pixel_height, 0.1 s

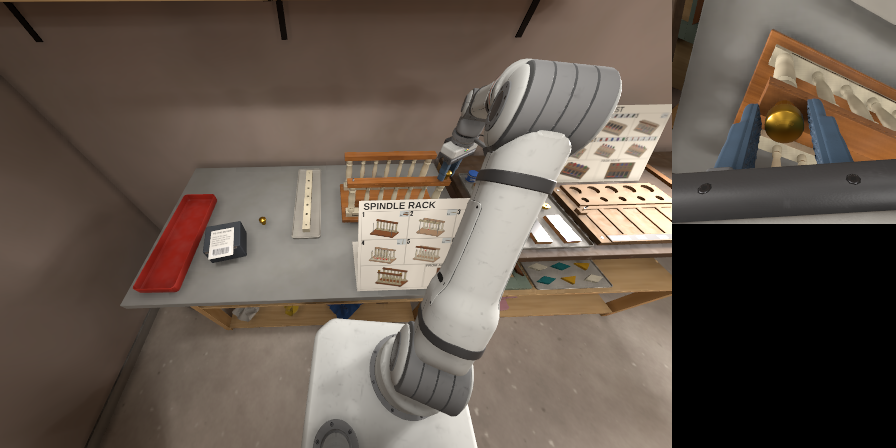R 368 486 593, 0 100 0, -85 0 -53, 36. Base. Camera 706, 0 79 62, 100 0 0

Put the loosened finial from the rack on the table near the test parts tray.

R445173221500555500500
